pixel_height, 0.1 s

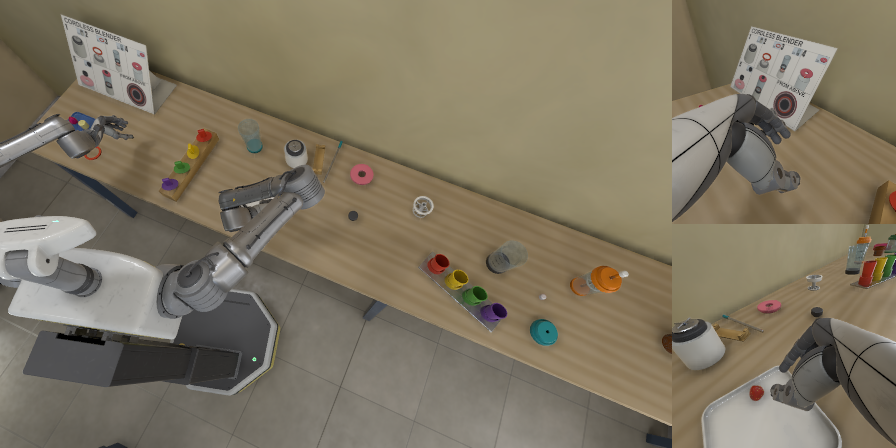R -213 1286 590, 3 77 64, 100 -1 -3, 10, tips 16 32 134, 16 70 135, 7 47 80, -11 43 71. L -801 1185 848, 53 77 36, 57 0 -82, 51, tips 13 -17 134, 25 -84 136, 7 -85 136, -11 -85 131. Base. Camera 1365, 2 93 36, 100 -2 0

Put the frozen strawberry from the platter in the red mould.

R274200079500500500499t500499500i500500500m500500500r500500500 L126129182500500500501t500500500i500500500m500500500r500500500 B506507500
